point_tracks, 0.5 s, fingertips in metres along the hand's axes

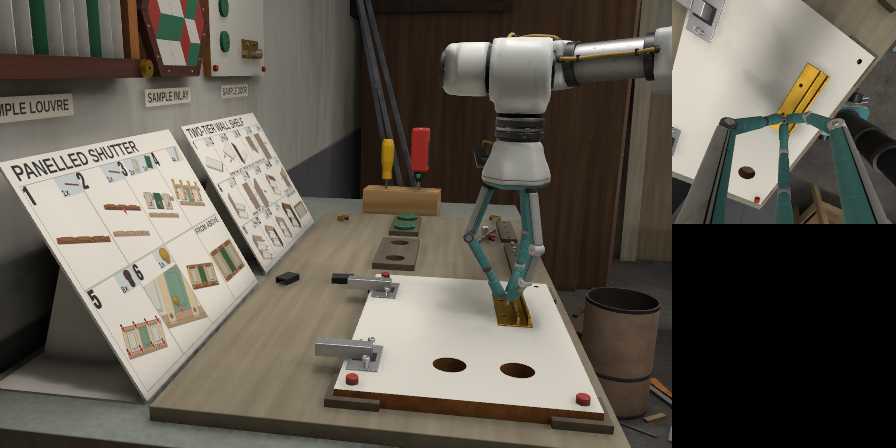R 232 89 864, -1 97 24, 99 4 -15, 5, tips 0 -9 200, 8 5 200, -8 4 200. Base. Camera 360, 1 -97 -23
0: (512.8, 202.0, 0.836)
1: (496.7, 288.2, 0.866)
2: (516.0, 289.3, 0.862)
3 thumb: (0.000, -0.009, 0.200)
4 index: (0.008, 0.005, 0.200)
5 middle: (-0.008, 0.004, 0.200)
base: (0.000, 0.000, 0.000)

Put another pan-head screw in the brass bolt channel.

0: (512.7, 207.4, 0.836)
1: (498.9, 293.6, 0.865)
2: (514.0, 294.5, 0.862)
3 thumb: (0.000, -0.005, 0.198)
4 index: (0.004, 0.002, 0.198)
5 middle: (-0.004, 0.002, 0.198)
